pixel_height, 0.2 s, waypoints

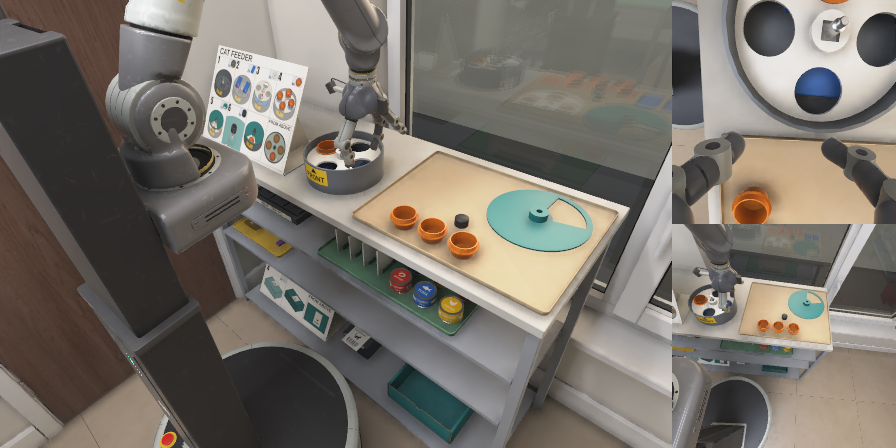R 17 518 916, -5 100 7, 69 -2 73, 69, tips 0 -48 176, 30 125 157, 0 45 178, -30 123 159. Base. Camera 649, -6 63 78, 100 9 0

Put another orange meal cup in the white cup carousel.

R374162119498510497501t500500501i500500500m500500500r500502498 B500500500
